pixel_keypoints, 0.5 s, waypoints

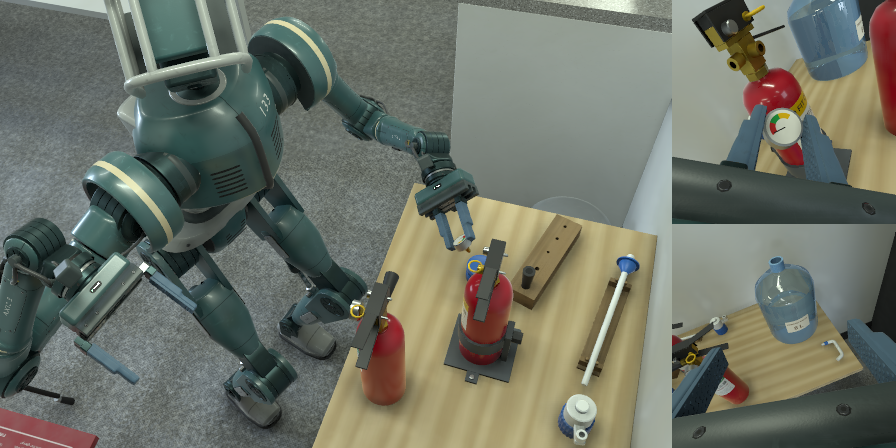R -237 155 958, 80 60 1, -53 72 -45, 110. L 228 27 1318, 19 87 -46, -72 44 53, 32. Base. Camera 1321, -9 -60 -80

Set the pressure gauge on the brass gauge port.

R253591500 L579480491599554466605542478 B500500500
